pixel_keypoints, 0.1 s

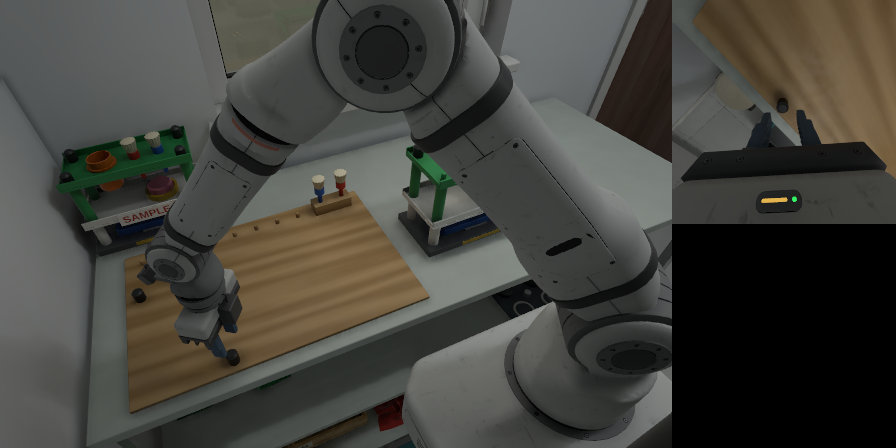R -186 192 676, 6 72 69, 21 -69 70, 36. Base. Camera 674, -5 -72 -69

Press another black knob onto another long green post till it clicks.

R373616522385701520397657519 B500500500
